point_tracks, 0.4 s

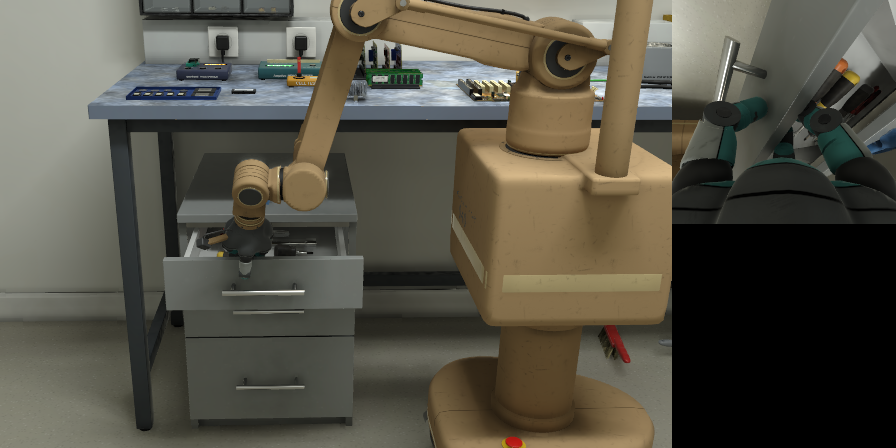R -188 76 1616, -13 70 70, 0 -71 71, 28, tips 0 -31 120, 17 10 122, -20 11 125. Camera 709, 1 -94 -35
0: (248.2, 219.1, 1.531)
1: (244.6, 267.9, 1.599)
2: (246.5, 250.9, 1.632)
3: (0.000, -0.031, 0.120)
4: (0.017, 0.010, 0.122)
5: (-0.020, 0.011, 0.125)

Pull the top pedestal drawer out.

0: (244.9, 237.4, 1.441)
1: (241.5, 285.4, 1.514)
2: (243.0, 272.5, 1.538)
3: (0.000, -0.027, 0.118)
4: (0.013, 0.008, 0.120)
5: (-0.012, 0.007, 0.121)
